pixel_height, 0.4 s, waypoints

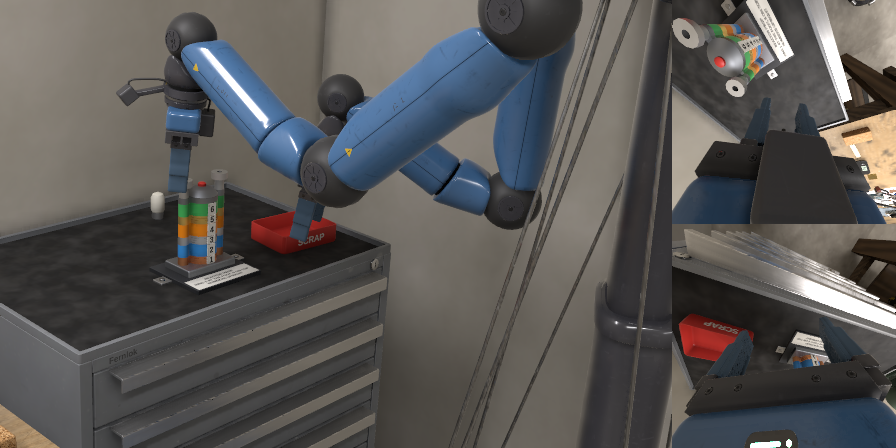R -10 607 1648, -19 98 3, -22 -1 -98, 94. L -213 508 1542, -8 99 7, 9 7 -99, 37. Base. Camera 705, 2 35 94, 100 -6 0

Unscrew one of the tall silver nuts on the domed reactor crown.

R306221098500500500500 L184159203490551493500 B500500500
